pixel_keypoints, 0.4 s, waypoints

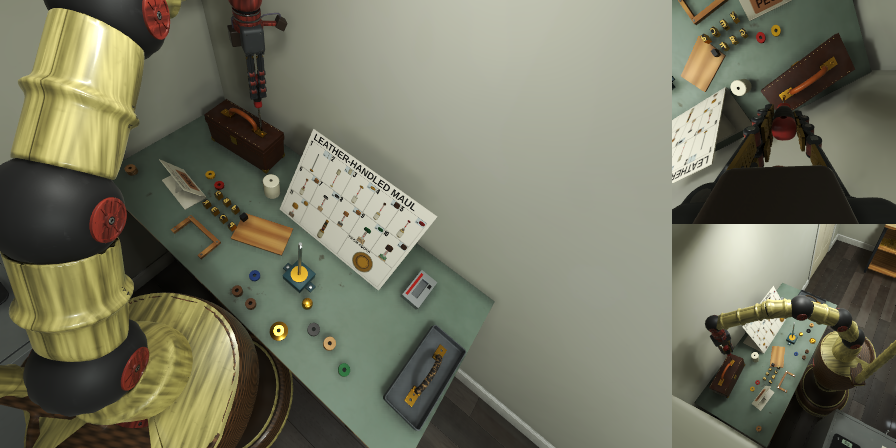R -229 -391 860, -12 49 86, -40 -82 40, 31. Base. Camera 886, 12 -49 -87

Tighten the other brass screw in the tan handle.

R414232503422303505418289501
